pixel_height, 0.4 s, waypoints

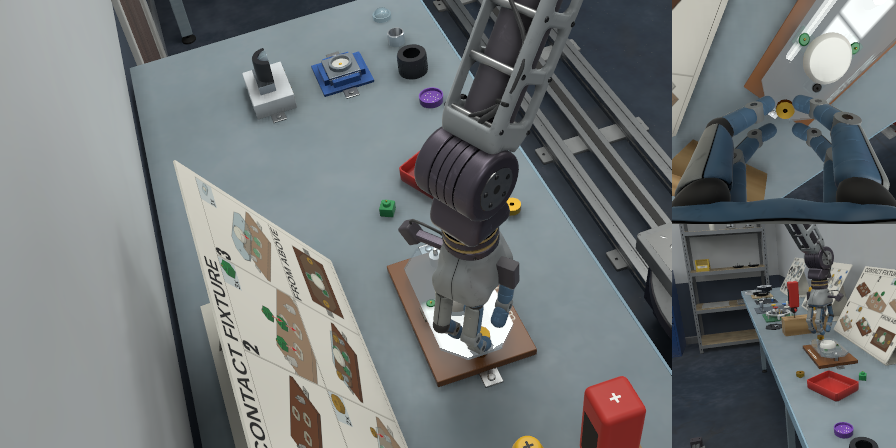R 34 850 614, 0 100 0, 57 0 83, 19, tips 18 -17 147, 18 18 147, -18 17 147, -18 -17 147. Base. Camera 924, -12 72 68, 99 16 0

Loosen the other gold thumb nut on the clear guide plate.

R478329058500501500498t500501500i500499500m500499500r500501500 B500500500
